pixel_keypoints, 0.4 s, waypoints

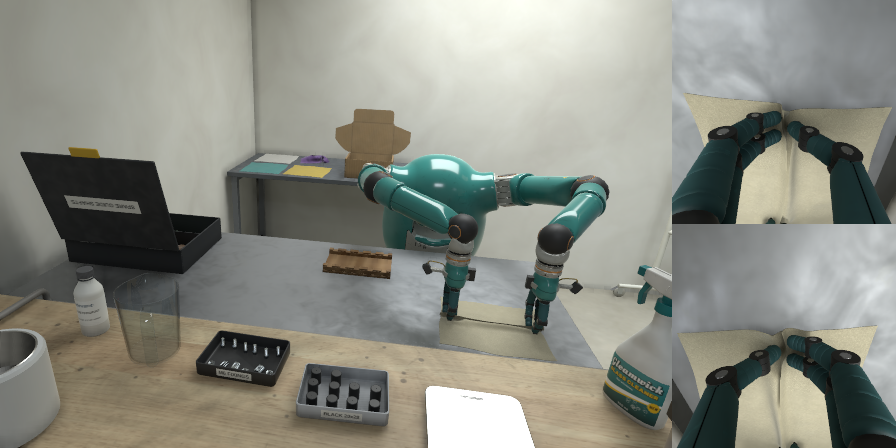R 296 230 1121, -3 93 36, 22 -34 91, 5, tips 0 -12 145, 12 11 146, -12 10 146. L 497 253 1079, -4 93 36, -21 34 -92, 6, tips 0 13 145, 12 -11 146, -12 -10 146. Base. Camera 621, 3 -93 -36

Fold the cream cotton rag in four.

R618570500612642480612620521t500475499i500525500m500526499 L706586500699662480693638519t500524500i500475500m500479500 B500500500
